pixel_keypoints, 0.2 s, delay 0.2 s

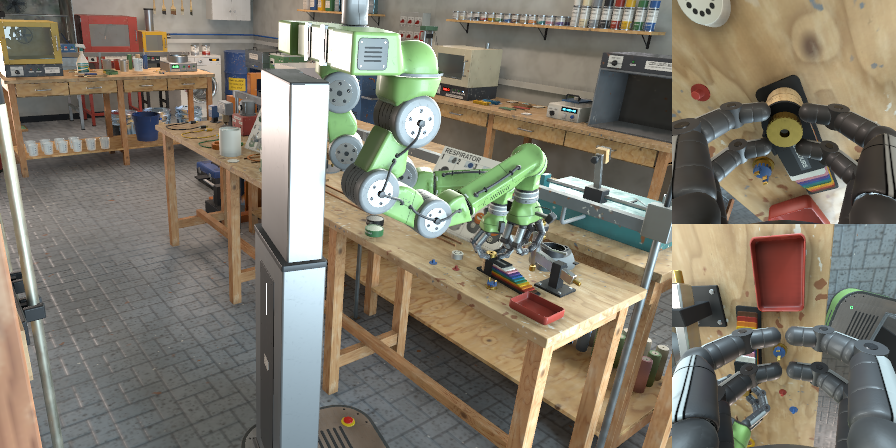R 497 73 1491, 7 91 41, -82 29 -50, 3, tips 18 -10 130, 18 9 130, -18 10 131, -18 -10 130. L 480 104 1731, -5 93 36, 99 1 11, 23, tips 19 20 131, 18 -19 131, -18 -19 130, -18 19 130. Base. Camera 1574, 5 -93 -37

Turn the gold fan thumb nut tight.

R687478500690534505677544495t500483501i500517500m500517500r500483500 L657479492662532493644534491t500511501i500489501m500489501r500511501 B500500500
